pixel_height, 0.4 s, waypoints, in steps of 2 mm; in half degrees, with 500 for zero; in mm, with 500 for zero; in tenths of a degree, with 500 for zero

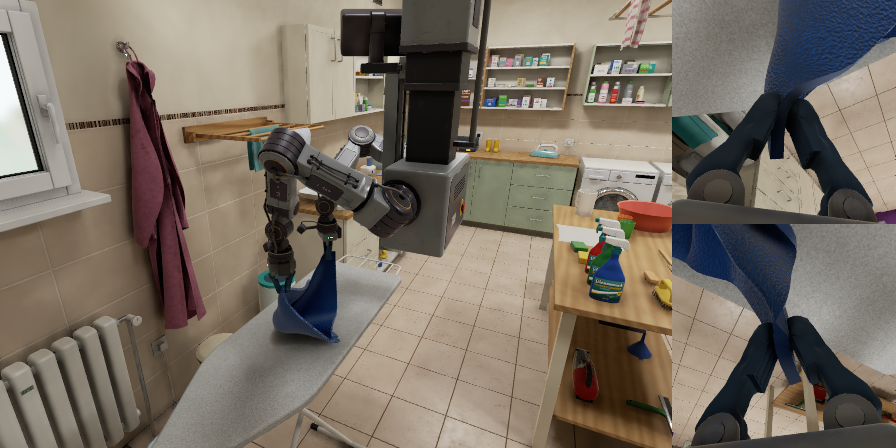R -32 544 1174, 0 100 -1, -30 1 95, 3. L -152 541 951, 0 100 0, 95 0 30, 2. Base. Camera 1664, 0 35 94, 100 1 0

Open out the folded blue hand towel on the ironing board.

R329224597503446502502 L270263598500554503498 B500500500
